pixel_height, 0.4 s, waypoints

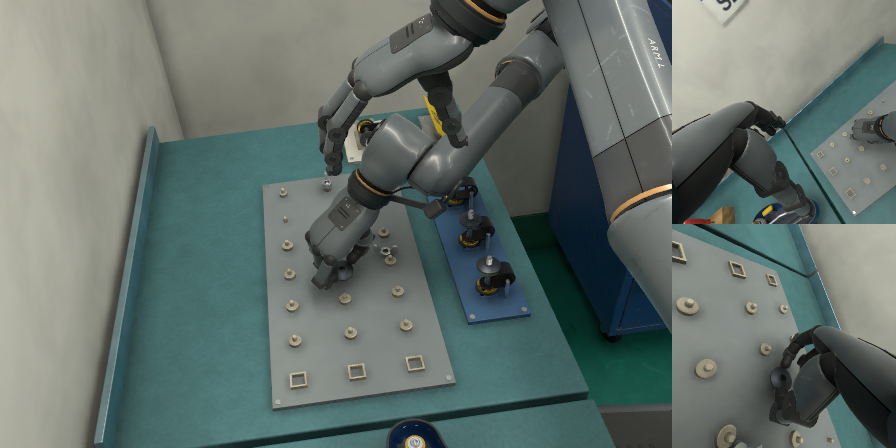R -58 735 723, -11 96 25, -79 6 -61, 15, tips 17 24 108, 26 67 110, 6 44 66, -13 41 59. L 26 385 550, 0 100 0, 100 0 -1, 96, tips 17 13 122, 29 -106 123, 6 -107 125, -18 -107 121. Camera 753, -6 66 75, 100 8 0

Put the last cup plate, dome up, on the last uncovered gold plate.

R366234047497474493485t500503498i499494498m500500500r500500500 L396139369
